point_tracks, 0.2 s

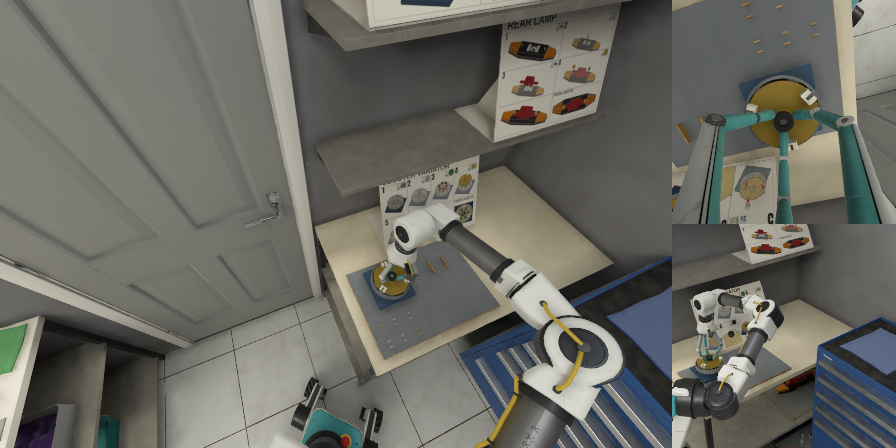R 191 176 882, 0 57 82, -92 -33 22, 31, tips 0 -22 199, 18 11 200, -19 11 200. Base. Camera 919, 0 -57 -82
0: (398.2, 258.6, 0.784)
1: (398.3, 277.4, 0.877)
2: (383.9, 271.9, 0.888)
3: (0.000, -0.022, 0.199)
4: (0.018, 0.011, 0.200)
5: (-0.019, 0.011, 0.200)
base: (0.000, 0.000, 0.000)

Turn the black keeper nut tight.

0: (398.2, 258.4, 0.784)
1: (398.7, 273.5, 0.885)
2: (383.2, 275.9, 0.880)
3: (0.000, -0.024, 0.199)
4: (0.019, 0.012, 0.200)
5: (-0.020, 0.013, 0.200)
